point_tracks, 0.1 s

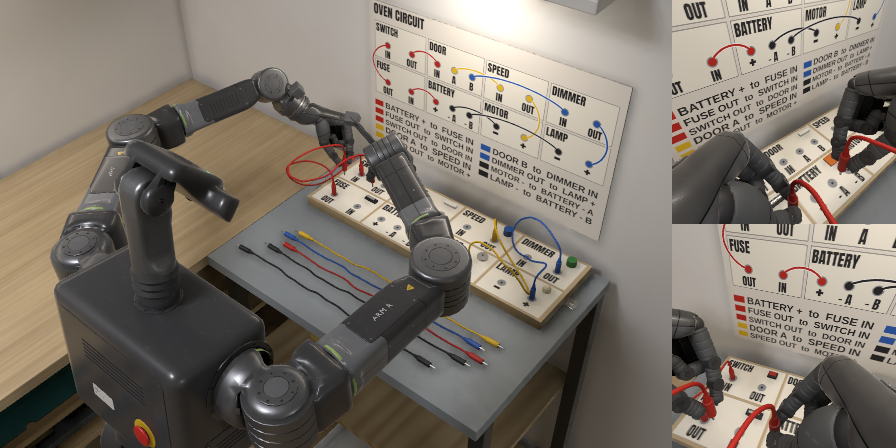R 81 -104 1669, -37 42 83, 66 -51 55, 0, tips 15 36 124, 17 56 126, 7 45 63, -10 43 56, -22 42 51. L 15 -139 1719, 29 94 18, -87 34 -35, 0, tips 15 -36 124, 16 -57 126, 7 -44 68, -10 -41 60, -21 -40 55. Base. Camera 1186, -5 -76 -65
0: (398.6, 144.0, 1.569)
1: (370.6, 175.3, 1.663)
2: (376.7, 170.8, 1.674)
3: (0.015, 0.036, 0.124)
4: (0.017, 0.056, 0.126)
5: (0.007, 0.045, 0.063)
6: (-0.010, 0.043, 0.056)
7: (-0.022, 0.042, 0.051)
10: (325.4, 104.1, 1.698)
11: (338.0, 159.6, 1.716)
12: (346.1, 156.7, 1.722)
13: (0.015, -0.036, 0.124)
14: (0.016, -0.057, 0.126)
15: (0.007, -0.044, 0.068)
16: (-0.010, -0.041, 0.060)
17: (-0.021, -0.040, 0.055)
base: (0.000, 0.000, 0.000)

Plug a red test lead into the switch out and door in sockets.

0: (400.5, 143.7, 1.577)
1: (371.2, 173.0, 1.672)
2: (377.3, 168.5, 1.683)
3: (0.016, 0.045, 0.122)
4: (0.017, 0.047, 0.123)
5: (0.007, 0.045, 0.064)
10: (327.2, 102.4, 1.705)
11: (340.4, 157.5, 1.719)
12: (348.6, 154.6, 1.726)
13: (0.016, -0.045, 0.122)
14: (0.017, -0.050, 0.124)
15: (0.007, -0.044, 0.066)
16: (-0.010, -0.042, 0.059)
17: (-0.021, -0.041, 0.054)
